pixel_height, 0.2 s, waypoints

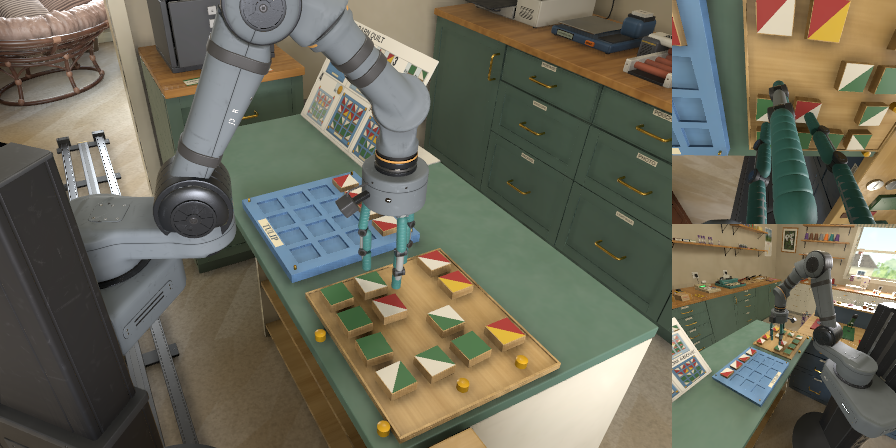R 89 600 709, 0 100 0, 96 0 -26, 61. Base. Camera 671, 0 58 81, 100 0 0

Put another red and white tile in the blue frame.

R387283062500509500500 B500500500
